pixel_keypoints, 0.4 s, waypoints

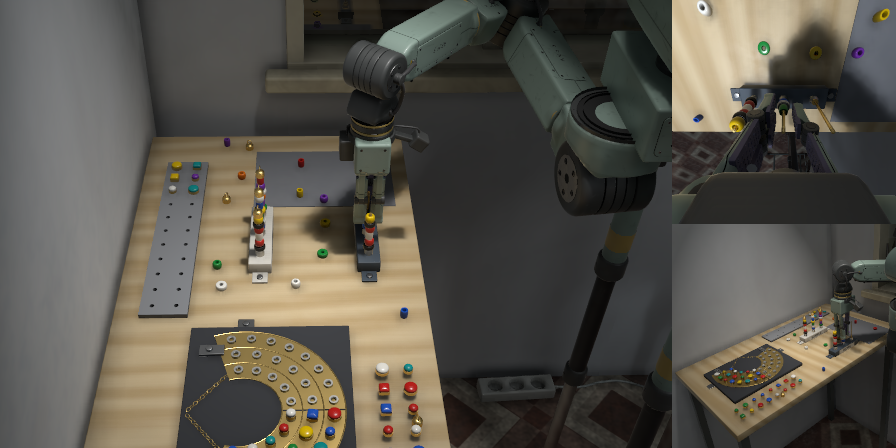R 50 -27 1347, -2 76 65, -3 -65 76, 21. Camera 1731, 2 -76 -65

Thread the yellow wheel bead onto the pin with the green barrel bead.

R522364493517472492521445495
